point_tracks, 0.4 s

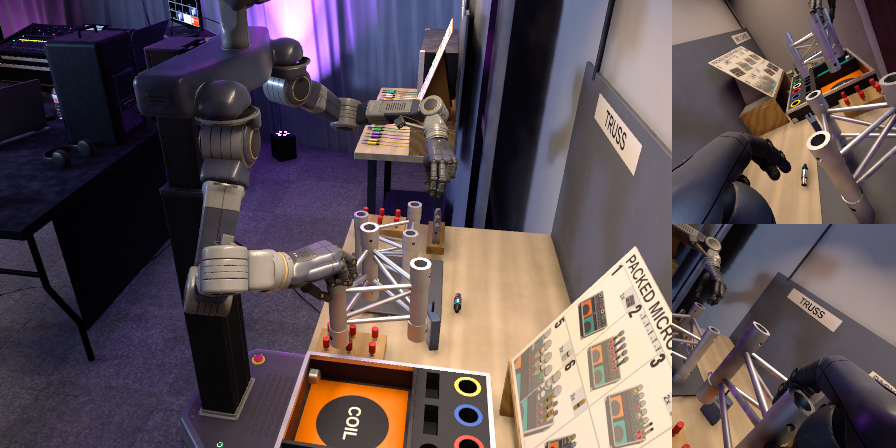R 1 107 960, 43 60 67, 71 -69 16, 30, tips 14 22 124, 24 68 125, 5 66 125, -10 43 56, -22 42 51. L 255 -91 1464, -8 98 21, -10 -21 97, 60, tips 15 -9 124, 24 -84 125, 7 -84 125, -9 -40 66, -21 -39 59. Base. Camera 861, -2 -87 -49
0: (303.4, 244.9, 0.879)
1: (325.5, 294.4, 0.956)
2: (345.8, 274.3, 0.964)
3: (0.014, 0.022, 0.124)
4: (0.024, 0.068, 0.125)
5: (0.005, 0.066, 0.125)
6: (-0.010, 0.043, 0.056)
7: (-0.022, 0.042, 0.051)
10: (435.8, 143.8, 1.439)
11: (426.7, 186.7, 1.503)
12: (434.7, 191.3, 1.425)
13: (0.015, -0.009, 0.124)
14: (0.024, -0.084, 0.125)
15: (0.007, -0.084, 0.125)
16: (-0.009, -0.040, 0.066)
17: (-0.021, -0.039, 0.059)
base: (0.000, 0.000, 0.000)

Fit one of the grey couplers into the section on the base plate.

0: (302.2, 244.6, 0.878)
1: (328.3, 290.6, 0.956)
2: (342.5, 276.1, 0.961)
3: (0.018, 0.052, 0.114)
4: (0.022, 0.056, 0.122)
5: (0.005, 0.053, 0.119)
6: (-0.010, 0.044, 0.056)
10: (437.6, 149.2, 1.460)
11: (426.8, 190.0, 1.529)
12: (442.5, 196.4, 1.458)
13: (0.015, -0.010, 0.124)
